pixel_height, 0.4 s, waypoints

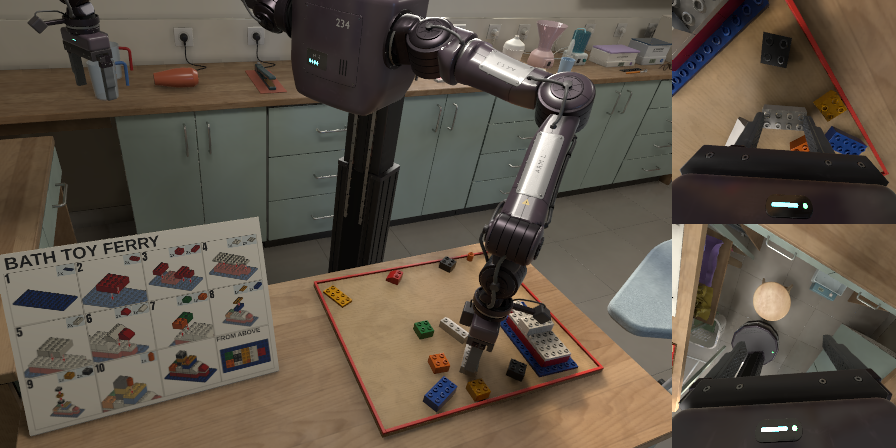R -511 417 1069, 0 100 0, -80 0 61, 110. L 335 739 637, 0 100 0, -39 0 -92, 57. Base. Camera 779, 5 57 82, 100 -8 0

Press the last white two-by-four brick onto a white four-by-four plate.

R094086362 L475348053500501500494 B500500500
